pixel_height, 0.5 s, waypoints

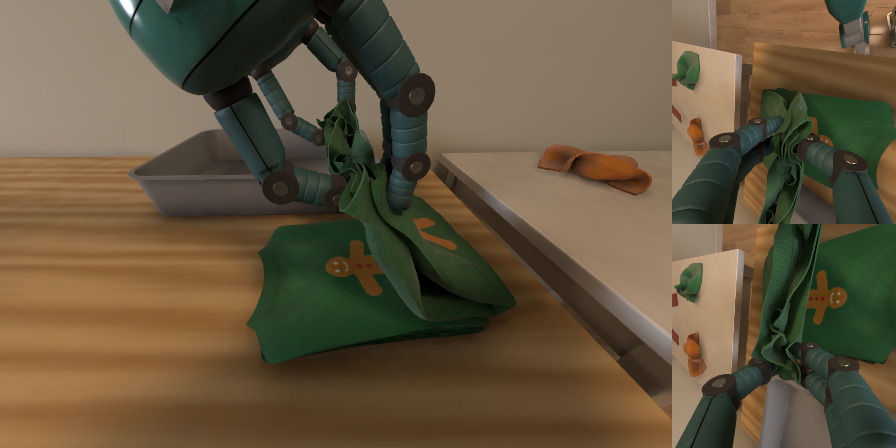R 1 63 283, 59 81 -6, -80 56 -23, 0, tips 0 -11 147, 12 6 147, -12 6 147. L 24 65 136, 56 82 9, -81 57 -15, 3, tips 0 11 146, 12 -8 148, -12 -10 147. Base. Head -29 34. Camera 237, 0 56 83, 100 0 0

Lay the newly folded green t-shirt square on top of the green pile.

R300176118503502486499t500515493i500490496m500490496 L302260117502502486497t500487494i500511494m500511495 B500500500 E500500
